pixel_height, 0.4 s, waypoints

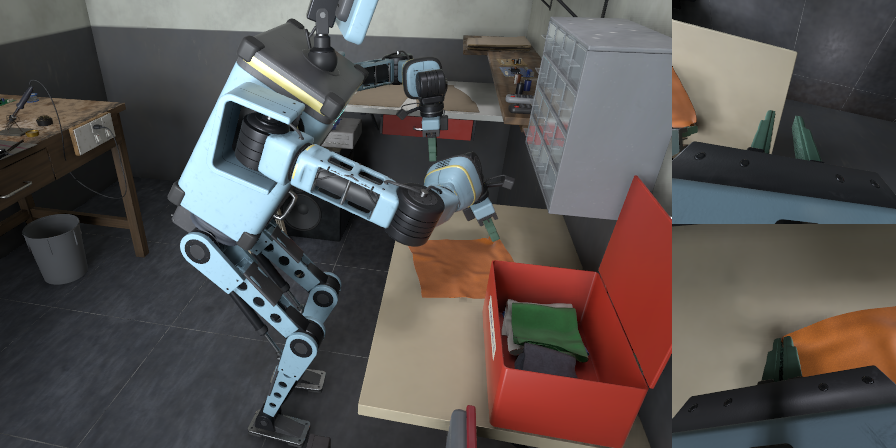R 410 645 1098, 48 88 -3, -1 -3 -100, 2. L 287 527 1364, 13 99 -3, 23 0 97, 26. Base. Camera 672, 0 49 87, 100 0 0

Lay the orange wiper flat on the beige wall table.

R496231022500500497499 L432154144 B500500500
